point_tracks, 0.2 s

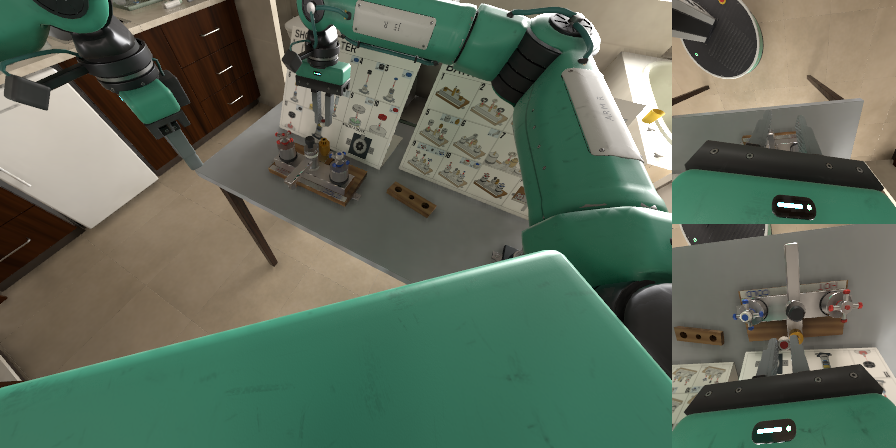R -32 -262 559, -3 60 80, -91 -35 23, 18. L -253 -118 381, 0 52 85, -70 -61 37, 35. Base. Camera 526, 0 -53 -85
0: (321.6, 61.1, 0.463)
1: (329.2, 119.7, 0.554)
2: (315.6, 116.0, 0.563)
10: (131.6, 78.0, 0.279)
11: (179.1, 145.7, 0.392)
12: (193.7, 161.9, 0.371)
base: (0.000, 0.000, 0.000)

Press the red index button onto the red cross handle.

0: (297.0, 58.6, 0.472)
1: (304.2, 116.3, 0.564)
2: (297.5, 114.1, 0.568)
10: (131.5, 77.8, 0.279)
11: (179.0, 145.6, 0.392)
12: (193.7, 161.8, 0.371)
